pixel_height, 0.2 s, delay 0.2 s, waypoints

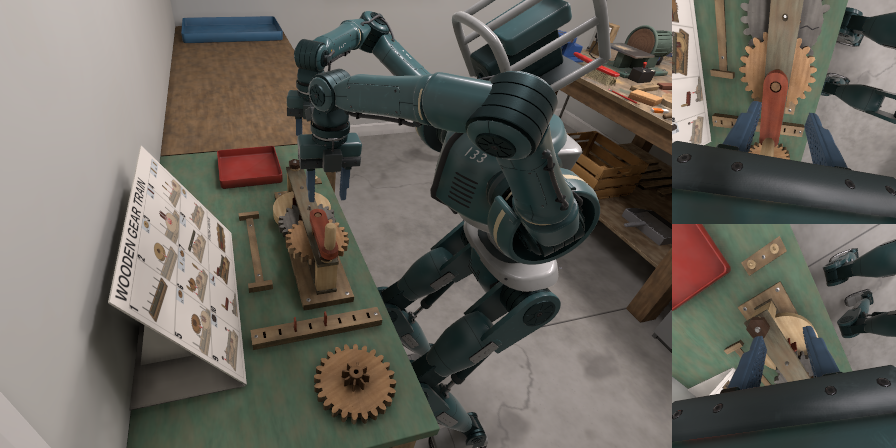R -41 503 946, 0 100 0, 100 0 -2, 44. L 3 474 675, -1 100 0, 98 1 18, 52. Base. Camera 694, 3 63 77, 100 -4 0

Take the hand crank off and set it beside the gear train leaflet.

R310140192500499500500 L326193220 B522472534
